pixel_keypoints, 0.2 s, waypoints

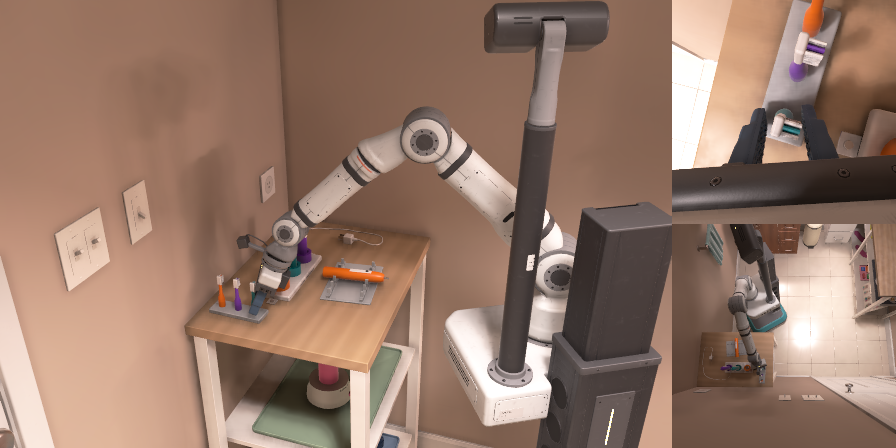R -193 193 1546, -41 82 41, 1 -44 90, 32. Base. Camera 884, -2 -90 -44

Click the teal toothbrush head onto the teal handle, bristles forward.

R437563501419625511419618492
